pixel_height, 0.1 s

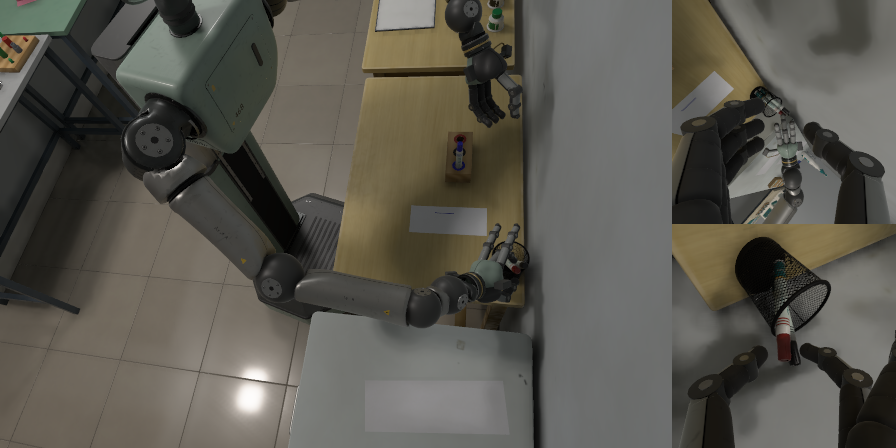R 205 1051 375, 67 63 40, 0 -53 85, 32, tips 0 -26 145, 23 102 129, 0 24 147, -23 102 129. L 212 874 686, 33 69 -65, 58 -69 -44, 40, tips 0 30 145, 23 -28 147, 0 -28 147, -23 -28 146. Base. Camera 1180, -17 88 45, 98 19 0

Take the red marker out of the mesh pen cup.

R513270123500500500491t500505500i500499501m500495500r500501500 L502113306500500500501t500500500i500499500m500500500r500501500 B500500500
